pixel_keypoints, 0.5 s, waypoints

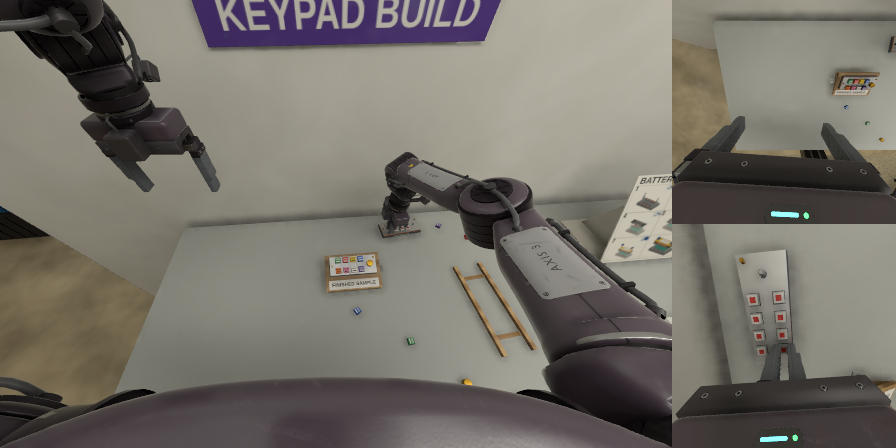R 202 17 828, 0 62 78, 20 77 -61, 10. L -275 -71 393, 0 62 78, 100 0 0, 110. Base. Head 0 51. Camera 695, 0 -62 -78

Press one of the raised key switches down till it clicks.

R560472498552499502555511494 L299335516382436512309436511 B500500500
